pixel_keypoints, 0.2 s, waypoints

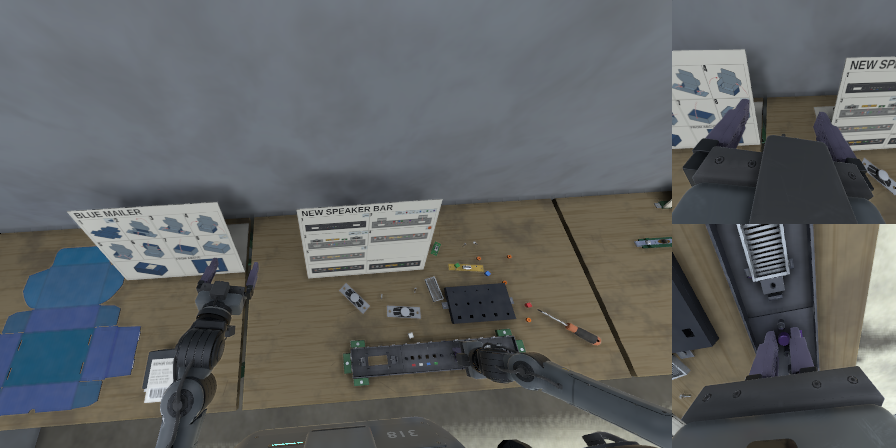R 416 442 816, 0 38 93, 7 92 -38, 20. L -266 113 638, 0 -65 76, 99 13 11, 94. Base. Head -4 68. Camera 945, 0 -38 -93

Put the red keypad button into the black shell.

R642702487 B500500500
